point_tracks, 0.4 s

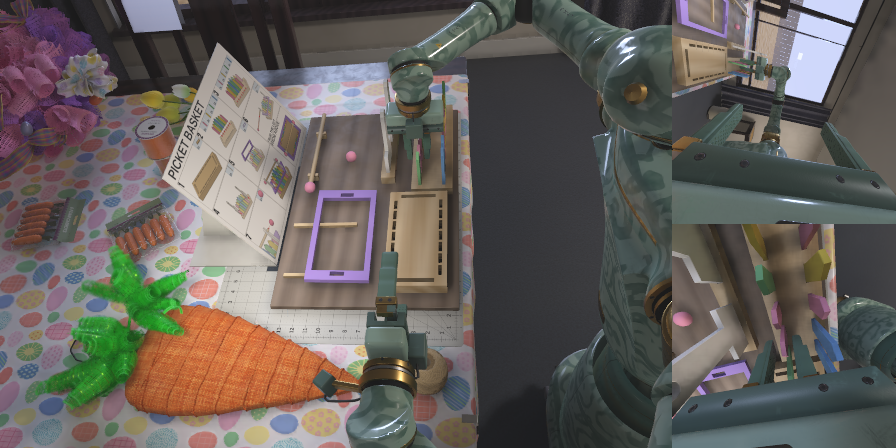R 174 -151 1344, 17 65 74, 98 -2 -21, 24. L 79 87 860, 12 -76 64, -18 -65 -74, 110. Base. Camera 1011, -16 -65 -74
0: (413.0, 106.6, 1.255)
1: (407.0, 151.6, 1.349)
2: (428.2, 150.7, 1.340)
10: (388.1, 367.8, 0.783)
11: (388.3, 257.8, 0.812)
12: (398.8, 313.7, 0.908)
base: (0.000, 0.000, 0.000)

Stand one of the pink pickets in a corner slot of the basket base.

0: (413.1, 106.7, 1.255)
1: (412.7, 151.4, 1.346)
2: (422.4, 151.0, 1.342)
10: (388.2, 368.1, 0.783)
11: (388.3, 258.0, 0.812)
12: (398.9, 313.9, 0.908)
